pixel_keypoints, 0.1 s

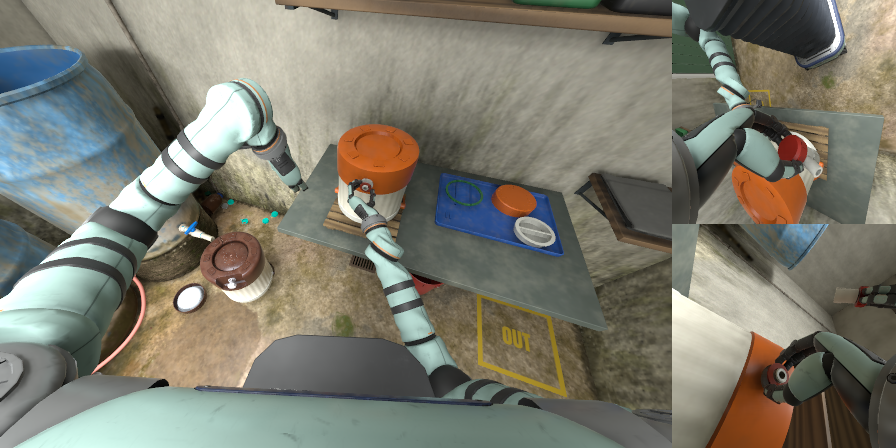R 83 -102 640, 33 -73 59, -88 -46 -8, 29, tips 13 18 104, 20 59 105, 6 60 105. L -103 -115 528, -5 -16 99, -60 -79 -15, 29, tips 12 -18 104, 21 -61 105, 5 -59 105. Base. Camera 1495, 0 -60 -80

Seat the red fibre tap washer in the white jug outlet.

R516488502534449501522439503t500503500i500499500m500499499 L446420500451417502460435498t503473491i498514496m500512495
